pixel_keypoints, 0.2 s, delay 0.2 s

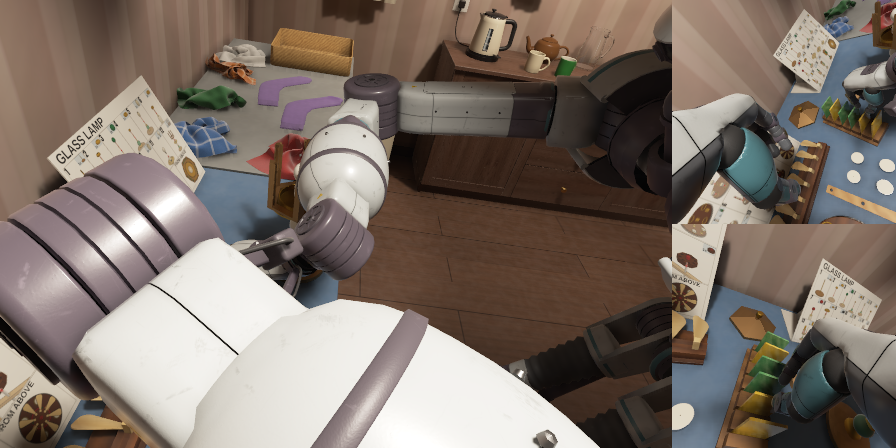R -156 139 745, -20 74 64, -82 -48 30, 4, tips 21 40 153, 24 75 155, 8 54 93. L -188 130 409, -10 79 60, 67 50 -54, 45, tips 22 -26 153, 33 -90 155, 9 -91 155. Base. Camera 1481, 14 -78 -61

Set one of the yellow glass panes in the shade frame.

R413563516411639515402630513t500500500i500500500m500500500 L268568500309744503282678497t500500500i500500500m499500500 B500500500
